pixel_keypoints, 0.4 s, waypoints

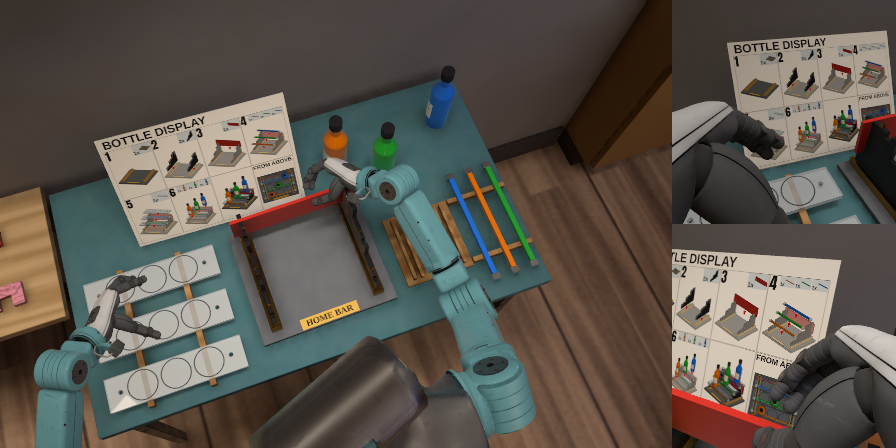R -50 -68 1438, -63 51 59, -39 -86 33, 26, tips 16 27 124, 22 68 124, 4 67 124. L -372 164 1282, 59 8 80, 36 86 -35, 96, tips 15 12 123, 21 -106 124, 4 -106 125. Base. Camera 1493, 1 -38 -93

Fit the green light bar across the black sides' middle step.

R580425475540465488542432491t500498500i500501501m500502501 L258625500319663500304583500t500500500i500500500m500500500
